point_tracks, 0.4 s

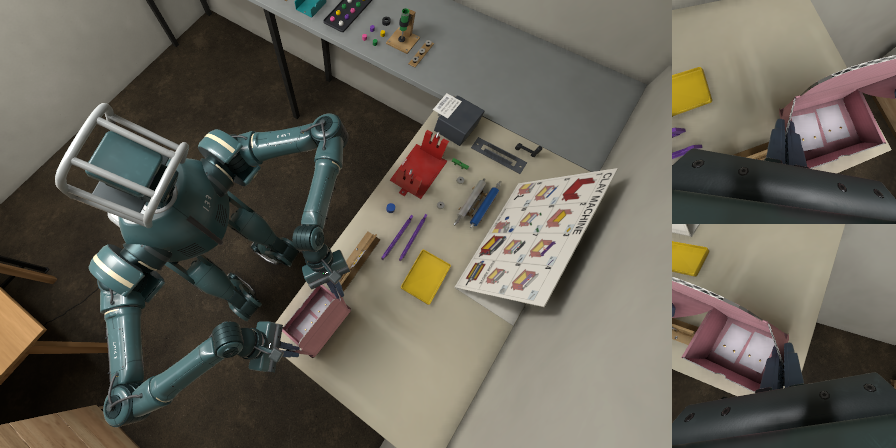R -111 334 926, 62 38 69, -11 91 -40, 4. L 7 188 968, 35 74 58, -90 43 0, 1. Base. Camera 1949, -6 -33 -94
0: (257.6, 344.1, 0.843)
1: (293.4, 345.8, 0.931)
2: (292.0, 355.3, 0.922)
10: (321.3, 262.1, 0.899)
11: (334.2, 293.2, 0.968)
12: (341.1, 289.9, 0.968)
base: (0.000, 0.000, 0.000)

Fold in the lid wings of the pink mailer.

0: (258.7, 331.8, 0.861)
1: (295.0, 340.9, 0.938)
2: (290.7, 350.8, 0.930)
10: (310.6, 265.9, 0.906)
11: (330.8, 295.1, 0.970)
12: (336.3, 290.3, 0.972)
